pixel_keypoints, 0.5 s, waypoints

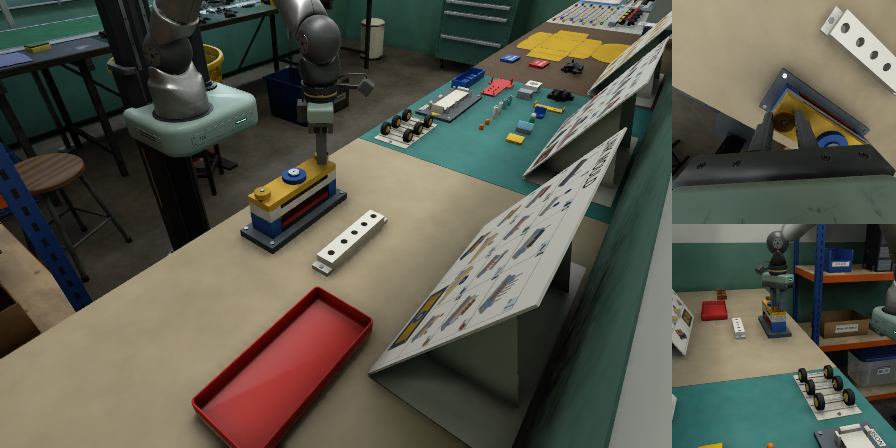R -29 -146 830, 0 78 63, 2 63 -78, 27. Camera 516, 0 -78 -63

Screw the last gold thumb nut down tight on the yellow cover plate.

R484311500489394483481397517
